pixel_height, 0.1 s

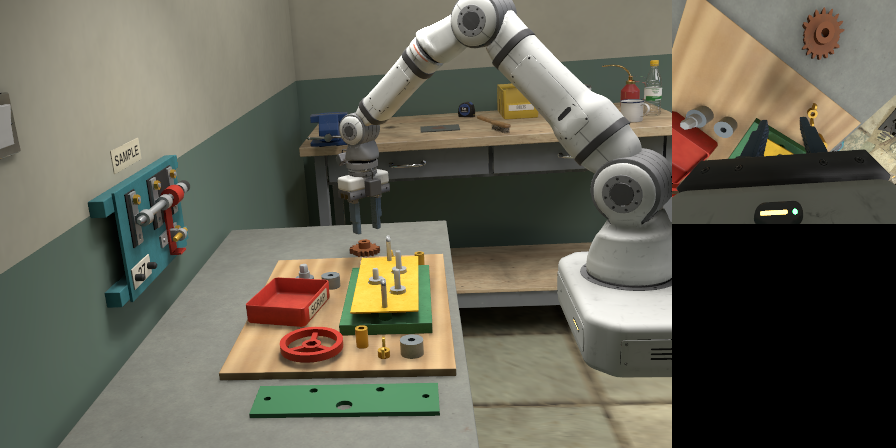R 32 475 1549, 0 100 -1, 82 0 57, 44. Base. Camera 589, -2 29 96, 100 8 0

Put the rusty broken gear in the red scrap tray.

R365225099501468501500 B500500500
